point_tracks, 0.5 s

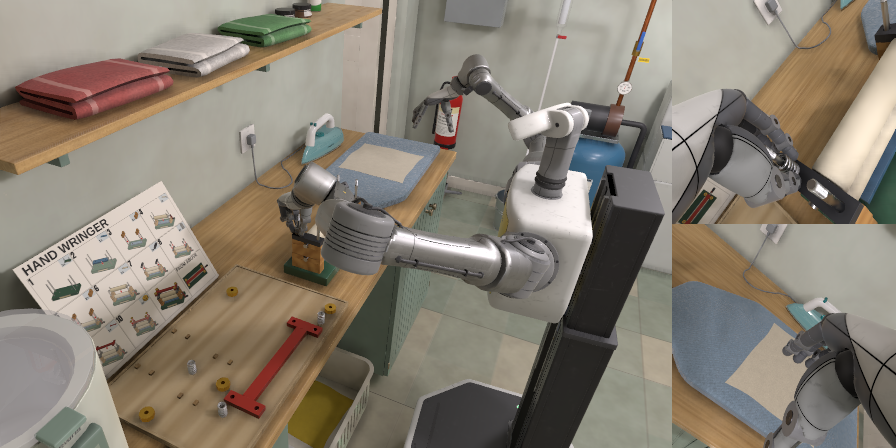R 335 -335 1719, -3 84 54, -93 -21 29, 104, tips 9 -10 133, 25 112 135, 7 113 135, -11 113 131. L -100 13 1329, -1 81 59, 57 49 -66, 11, tips 16 -37 134, 26 -65 135, 6 -63 135, -12 -47 60. Base. Camera 1747, 3 -84 -54
0: (436.9, 91.5, 1.654)
1: (450.1, 128.6, 1.702)
2: (414.6, 123.0, 1.737)
3: (0.009, -0.010, 0.133)
4: (0.025, 0.112, 0.135)
5: (0.007, 0.113, 0.135)
6: (-0.011, 0.113, 0.131)
10: (295.7, 189.7, 1.258)
11: (300.4, 230.6, 1.319)
12: (294.4, 224.9, 1.339)
13: (0.016, -0.037, 0.134)
14: (0.026, -0.065, 0.135)
15: (0.006, -0.063, 0.135)
16: (-0.012, -0.047, 0.060)
base: (0.000, 0.000, 0.000)

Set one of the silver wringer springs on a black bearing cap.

0: (436.8, 91.6, 1.654)
1: (450.0, 128.6, 1.702)
2: (414.5, 123.0, 1.737)
10: (294.8, 172.9, 1.231)
11: (301.4, 217.0, 1.287)
12: (291.9, 208.3, 1.318)
13: (0.015, -0.028, 0.134)
14: (0.026, -0.074, 0.135)
15: (0.006, -0.073, 0.135)
16: (-0.011, -0.045, 0.065)
